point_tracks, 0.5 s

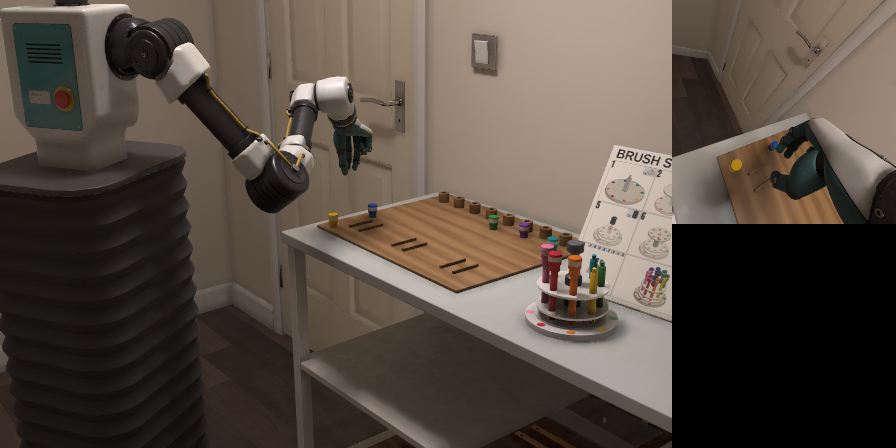R 29 -136 2047, 4 94 35, 35 -34 87, 27, tips 15 26 124, 24 68 125, 6 68 125, -10 40 66, -21 39 60. Base. Camera 691, -3 -95 -32
0: (345.4, 116.1, 2.005)
1: (343.7, 168.6, 2.026)
2: (350.5, 163.0, 2.067)
3: (0.015, 0.026, 0.124)
4: (0.024, 0.068, 0.125)
5: (0.006, 0.068, 0.125)
6: (-0.010, 0.040, 0.066)
7: (-0.021, 0.039, 0.060)
base: (0.000, 0.000, 0.000)

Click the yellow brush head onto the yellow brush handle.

0: (331.6, 136.1, 2.031)
1: (329.8, 188.0, 2.051)
2: (337.4, 181.2, 2.097)
3: (0.015, 0.023, 0.124)
4: (0.024, 0.071, 0.125)
5: (0.006, 0.071, 0.125)
6: (-0.010, 0.040, 0.065)
7: (-0.022, 0.039, 0.060)
base: (0.000, 0.001, 0.002)
